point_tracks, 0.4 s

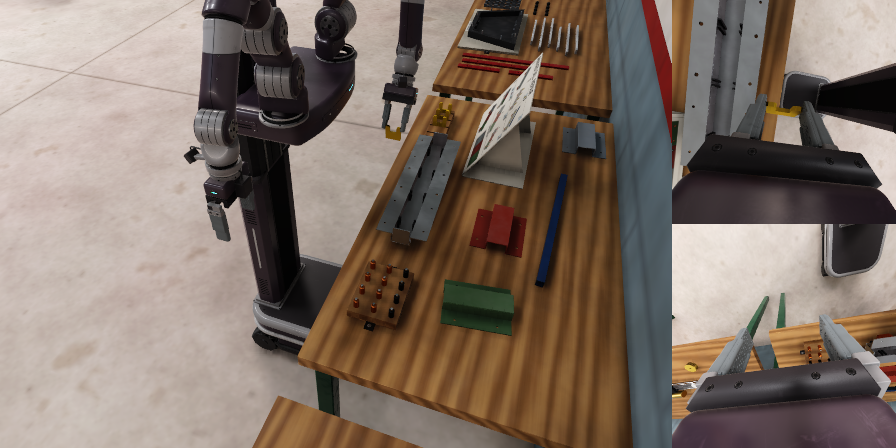R -212 -11 1029, 2 74 67, 36 -63 68, 94. L 178 -300 1489, -17 94 29, -93 -25 26, 47. Base. Camera 1855, -2 -73 -68
0: (225.0, 172.2, 0.948)
1: (220.9, 235.5, 0.990)
2: (248.0, 201.7, 1.068)
10: (401.0, 85.3, 1.454)
11: (382.3, 123.2, 1.498)
12: (403.5, 127.5, 1.480)
base: (0.000, 0.000, 0.000)

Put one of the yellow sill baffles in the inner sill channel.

0: (224.8, 172.3, 0.948)
1: (220.8, 235.6, 0.990)
2: (247.9, 201.8, 1.068)
10: (409.8, 106.5, 1.376)
11: (390.4, 146.4, 1.402)
12: (409.8, 150.5, 1.387)
